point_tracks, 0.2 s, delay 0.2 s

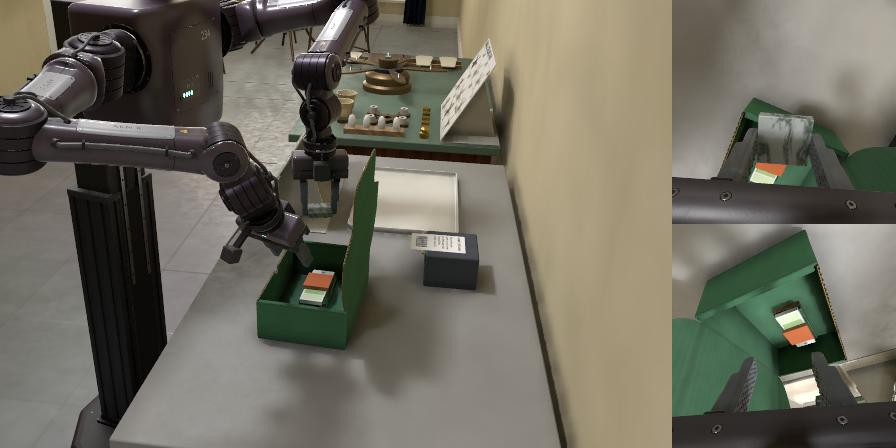R -79 53 1255, 28 51 81, -84 -27 46, 54. L -35 -34 1471, -2 90 44, 99 -4 13, 49. Base. Camera 1546, 2 -90 -44
0: (266.0, 218.0, 1.157)
1: (307.9, 259.0, 1.238)
2: (273.7, 246.8, 1.272)
10: (319.0, 152.2, 1.418)
11: (334.8, 206.2, 1.475)
12: (301.6, 207.3, 1.467)
base: (0.000, 0.000, 0.000)

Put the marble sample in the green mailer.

0: (266.0, 218.0, 1.157)
1: (308.0, 259.0, 1.238)
2: (273.7, 246.7, 1.272)
10: (317.2, 185.3, 1.358)
11: (330.8, 242.1, 1.408)
12: (302.0, 239.6, 1.414)
